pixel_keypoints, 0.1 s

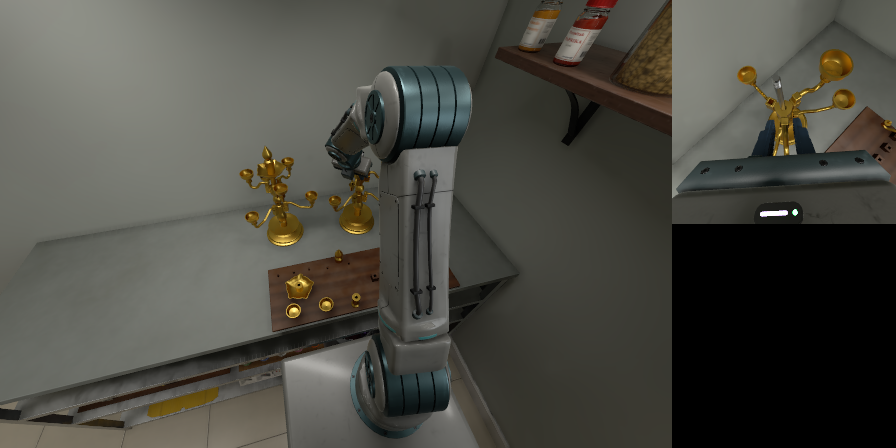R 72 -166 834, 25 16 95, 90 34 -29, 25. Base. Camera 783, 0 -66 -75

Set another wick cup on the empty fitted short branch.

R508404437511424446523430444
